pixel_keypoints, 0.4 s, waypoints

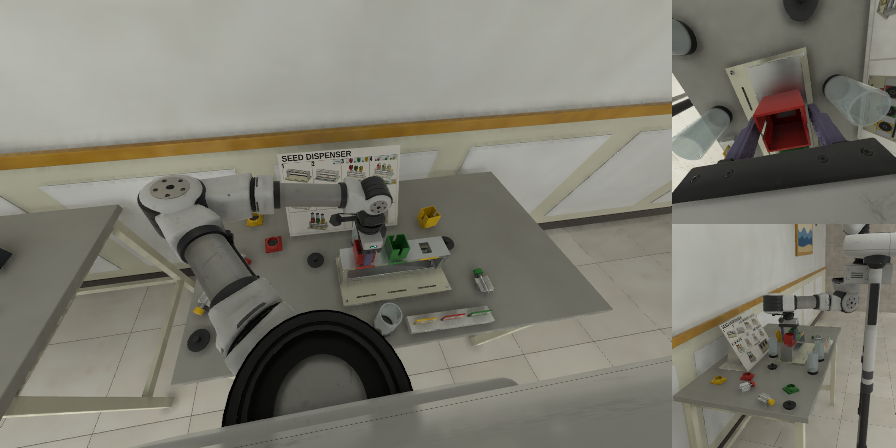R 82 78 658, 0 62 78, -14 -78 61, 66. Base. Head -8 52. Camera 708, 0 -61 -79

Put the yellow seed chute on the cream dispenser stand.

R537470400535538407528495423
